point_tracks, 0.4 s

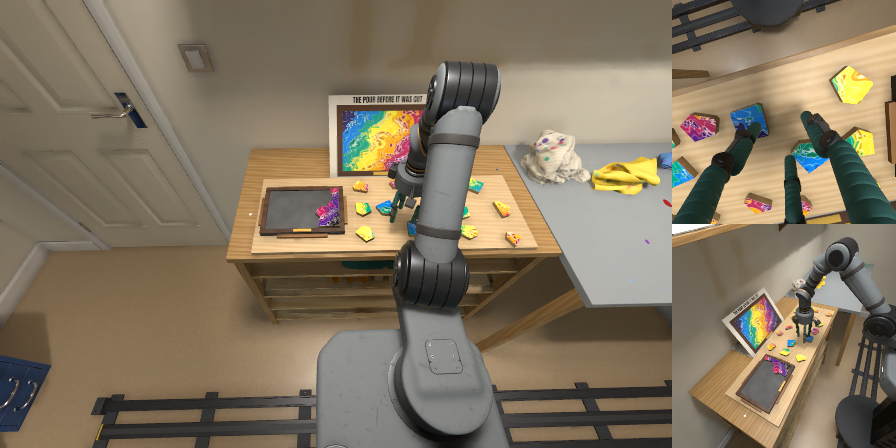R 215 -31 908, 0 58 81, -88 39 -28, 62. Base. Camera 814, 0 -58 -82
0: (409.5, 188.2, 0.811)
1: (411.6, 208.8, 0.920)
2: (391.0, 218.4, 0.897)
base: (0.000, 0.000, 0.000)

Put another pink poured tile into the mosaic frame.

0: (446.2, 193.9, 0.802)
1: (440.0, 211.1, 0.918)
2: (427.8, 227.0, 0.882)
